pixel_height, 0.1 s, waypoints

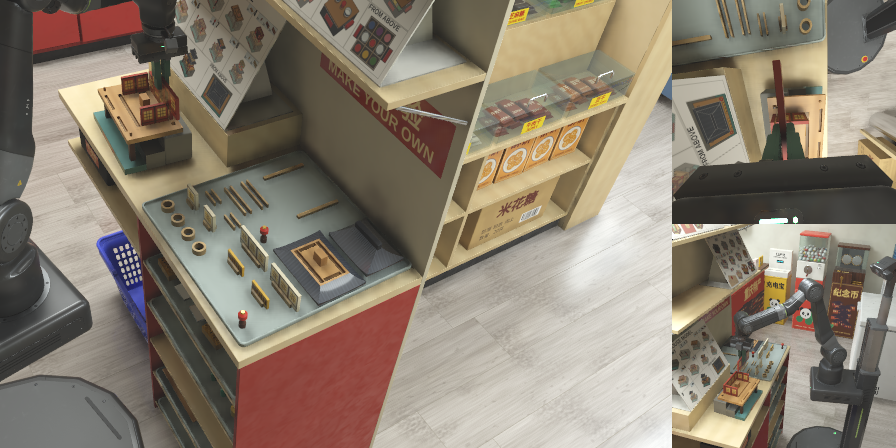R -276 963 1402, 1 100 0, -85 1 -53, 7. Base. Camera 1179, 9 69 72, 99 -12 0

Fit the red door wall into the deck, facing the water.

R130062227500493501493 B500500500
